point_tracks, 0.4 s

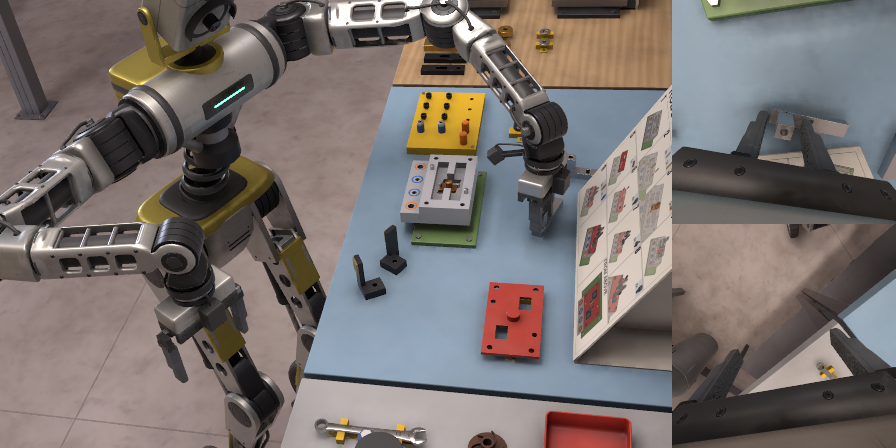R -186 185 1345, 12 75 65, 68 -54 50, 110. L 375 -12 1649, 12 75 65, 53 -60 59, 40. Base. Camera 2017, -12 -75 -65
0: (192.4, 290.8, 1.267)
1: (177.0, 374.6, 1.312)
2: (242.3, 321.5, 1.377)
10: (542.2, 164.4, 1.571)
11: (546.8, 206.5, 1.667)
12: (533.7, 226.3, 1.631)
base: (0.000, 0.000, 0.000)

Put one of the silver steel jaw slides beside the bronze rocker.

0: (192.6, 290.5, 1.267)
1: (177.2, 374.4, 1.312)
2: (242.3, 321.3, 1.377)
10: (542.1, 164.3, 1.571)
11: (542.5, 213.0, 1.655)
12: (538.1, 219.6, 1.643)
